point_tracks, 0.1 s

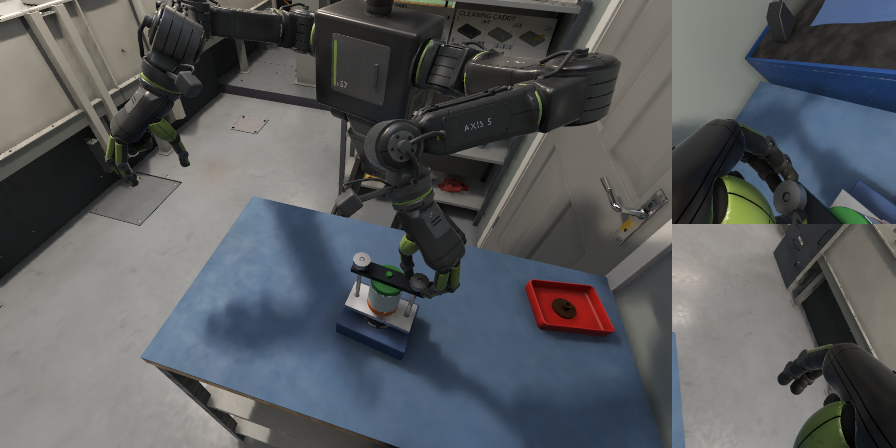R -322 -100 582, -2 67 75, -85 38 -36, 75, tips 15 2 125, 24 92 126, 6 91 126, -10 40 66, -22 39 59. L 134 91 517, -1 67 75, -68 -55 48, 21, tips 16 -29 124, 23 -65 125, 5 -65 124, -10 -40 63, -21 -39 57. Base. Camera 639, 2 -67 -74
0: (126.0, 105.3, 0.493)
1: (183.7, 159.4, 0.599)
2: (128.6, 176.3, 0.565)
3: (0.015, 0.002, 0.125)
4: (0.024, 0.092, 0.126)
5: (0.006, 0.091, 0.126)
6: (-0.010, 0.040, 0.066)
7: (-0.022, 0.039, 0.059)
10: (437.0, 231.0, 0.428)
11: (408.4, 271.5, 0.527)
12: (429.0, 287.7, 0.507)
13: (0.016, -0.029, 0.124)
14: (0.023, -0.065, 0.125)
15: (0.005, -0.065, 0.124)
16: (-0.010, -0.040, 0.063)
17: (-0.021, -0.039, 0.057)
base: (0.000, 0.000, 0.000)

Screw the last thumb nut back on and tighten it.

0: (126.7, 104.8, 0.492)
1: (184.2, 159.1, 0.599)
2: (129.1, 175.9, 0.564)
5: (0.006, 0.092, 0.125)
7: (-0.021, 0.039, 0.059)
10: (438.2, 229.7, 0.428)
11: (415.7, 272.5, 0.525)
12: (423.3, 285.9, 0.508)
13: (0.018, -0.054, 0.114)
14: (0.022, -0.051, 0.120)
15: (0.005, -0.052, 0.119)
16: (-0.010, -0.040, 0.061)
17: (-0.020, -0.040, 0.055)
